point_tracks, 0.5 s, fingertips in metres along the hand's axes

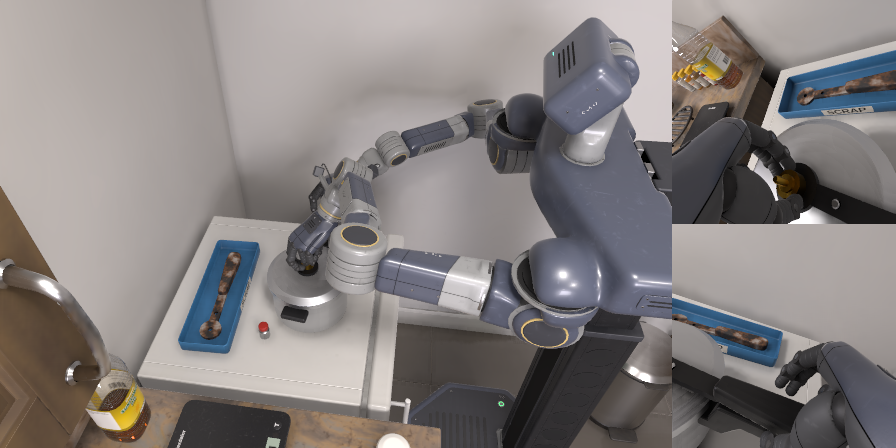R -21 -25 1327, -23 89 40, -96 -28 9, 44, tips 15 17 125, 23 76 125, 7 76 125, -10 40 66, -21 39 60. L -66 84 1197, 2 73 68, 86 -37 36, 23, tips 15 -29 124, 23 -67 125, 6 -67 125, -10 -40 60, -21 -40 55. Base. Camera 1894, -2 -73 -68
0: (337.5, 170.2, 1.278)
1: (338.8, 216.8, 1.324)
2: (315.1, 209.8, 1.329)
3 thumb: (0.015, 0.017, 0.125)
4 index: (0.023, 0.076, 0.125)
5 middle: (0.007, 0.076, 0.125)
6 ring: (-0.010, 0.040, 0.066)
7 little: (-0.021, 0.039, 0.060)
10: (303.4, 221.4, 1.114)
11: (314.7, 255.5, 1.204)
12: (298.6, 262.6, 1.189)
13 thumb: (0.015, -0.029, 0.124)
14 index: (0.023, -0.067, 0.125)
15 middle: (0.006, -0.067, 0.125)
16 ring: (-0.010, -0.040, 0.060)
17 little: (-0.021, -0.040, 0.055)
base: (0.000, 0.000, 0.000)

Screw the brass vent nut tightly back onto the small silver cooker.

0: (337.4, 170.2, 1.279)
1: (338.7, 216.9, 1.324)
2: (315.0, 209.9, 1.330)
4 index: (0.023, 0.076, 0.126)
6 ring: (-0.010, 0.040, 0.065)
7 little: (-0.021, 0.039, 0.059)
10: (303.4, 221.9, 1.114)
11: (312.0, 261.2, 1.192)
12: (301.6, 257.6, 1.201)
13 thumb: (0.016, -0.043, 0.120)
14 index: (0.023, -0.061, 0.124)
15 middle: (0.006, -0.062, 0.123)
16 ring: (-0.010, -0.041, 0.057)
17 little: (-0.021, -0.041, 0.051)
